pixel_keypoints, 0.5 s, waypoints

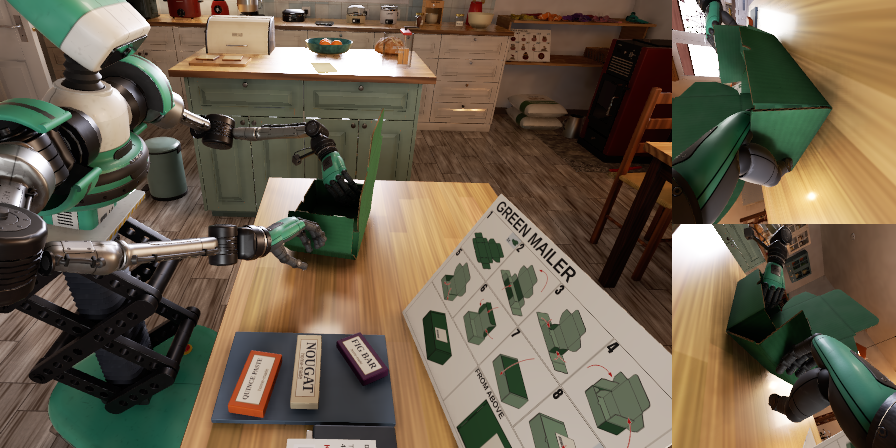R -63 65 917, 57 58 58, 34 -81 47, 33, tips 14 20 124, 22 63 125, 3 73 126, -12 75 122, -29 76 110. L 39 -70 1207, 63 71 29, 18 -51 84, 4, tips 13 -39 123, 21 -58 123, 5 -59 124, -13 -60 121, -27 -60 110. Base. Camera 1400, 3 -85 -52

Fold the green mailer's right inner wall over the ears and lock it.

R436495505465565500478522510t501497500i498527499m502506499r500502499l501503499 L486420504513464499513468505t506471486i499510496m499506497r500502499l500501500 B500500500
